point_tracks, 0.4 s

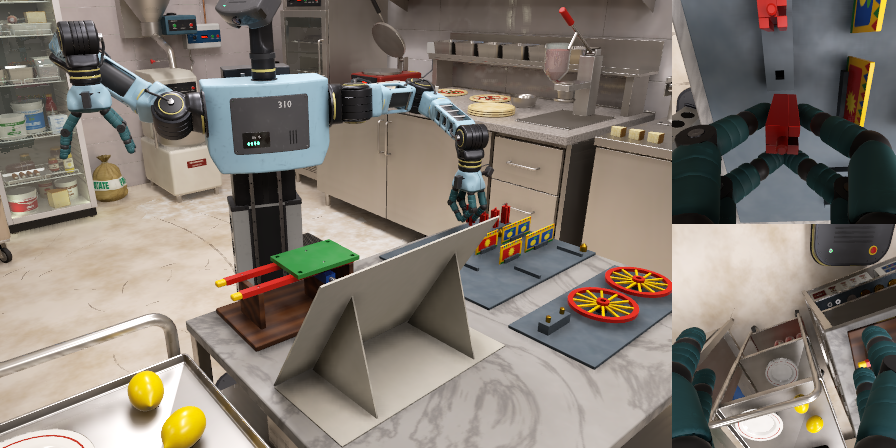R -502 -160 1191, 2 93 37, 96 -12 25, 112, tips 19 -66 131, 19 66 131, -19 66 131, -19 -66 131. L 356 -21 1542, 2 93 37, 57 30 -77, 12, tips 18 14 130, 19 -14 131, -19 -6 127, -19 5 128. Base. Camera 645, -2 -93 -37
0: (86.8, 89.3, 1.147)
1: (63.6, 149.9, 1.175)
2: (130.1, 144.4, 1.207)
3: (0.019, -0.066, 0.131)
4: (0.019, 0.066, 0.131)
5: (-0.019, 0.066, 0.131)
6: (-0.019, -0.066, 0.131)
10: (468.1, 173.3, 1.497)
11: (469.6, 217.1, 1.530)
12: (461.0, 213.8, 1.554)
13: (0.018, 0.014, 0.130)
14: (0.019, -0.014, 0.131)
15: (-0.019, -0.006, 0.127)
16: (-0.019, 0.005, 0.128)
base: (0.000, 0.000, 0.000)

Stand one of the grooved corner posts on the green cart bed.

0: (86.4, 89.5, 1.146)
1: (63.4, 150.1, 1.174)
2: (129.9, 144.5, 1.207)
10: (446.1, 161.4, 1.390)
11: (443.7, 207.9, 1.431)
12: (440.8, 204.9, 1.448)
13: (0.018, -0.001, 0.123)
14: (0.019, 0.009, 0.120)
15: (-0.019, 0.008, 0.120)
16: (-0.019, -0.008, 0.121)
